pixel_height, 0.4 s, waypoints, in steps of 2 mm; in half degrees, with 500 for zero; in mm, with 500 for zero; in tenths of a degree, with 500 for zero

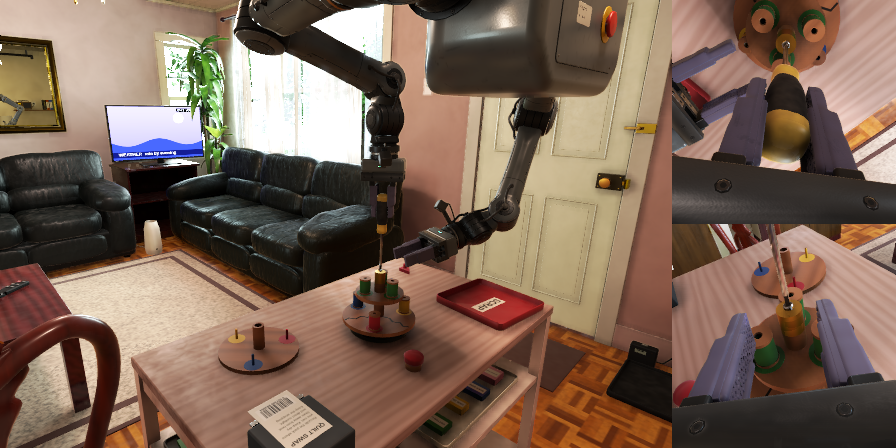R 169 344 953, -92 26 -31, -32 0 95, 47. L 110 226 935, 1 100 -1, -97 2 26, 27. Base. Camera 1330, 0 27 96, 100 -1 0

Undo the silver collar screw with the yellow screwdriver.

R403255493 L382209553502463501490 B500500500
